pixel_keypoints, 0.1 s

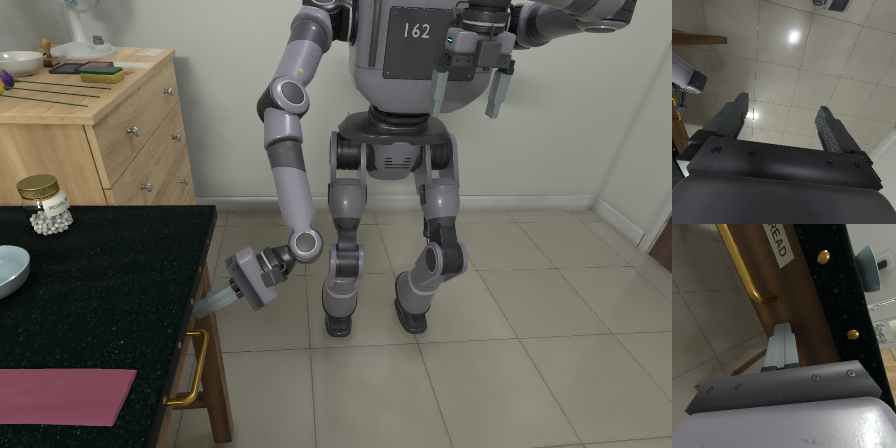R -230 145 676, -84 51 -17, -43 -84 -34, 0. L 221 -199 684, -5 83 55, 99 -1 12, 94. Camera 535, 5 -83 -55

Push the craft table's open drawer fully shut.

R416569498358631501351614498 L643214500657328500594326500
